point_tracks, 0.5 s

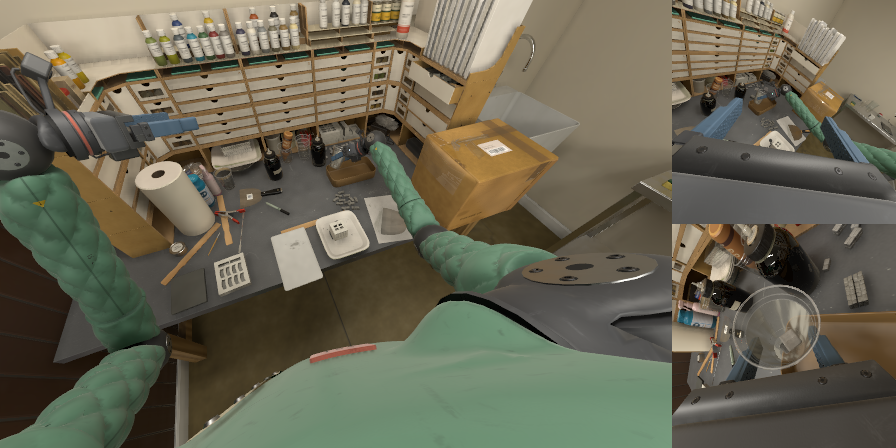R 12 -316 1090, -76 18 63, 61 -15 78, 64. L -304 -194 422, 60 -45 66, 80 32 -51, 110. Camera 799, 0 -60 -80
0: (357.8, 148.5, 1.014)
1: (332.2, 157.4, 1.057)
2: (342.6, 158.6, 1.123)
10: (89.3, 131.7, 0.343)
11: (189.9, 123.3, 0.389)
12: (159.9, 117.3, 0.455)

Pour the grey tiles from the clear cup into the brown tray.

0: (359.9, 152.1, 1.033)
1: (333.2, 151.6, 1.061)
2: (340.7, 164.6, 1.119)
10: (89.5, 131.9, 0.343)
11: (190.0, 123.3, 0.389)
12: (160.0, 117.3, 0.455)
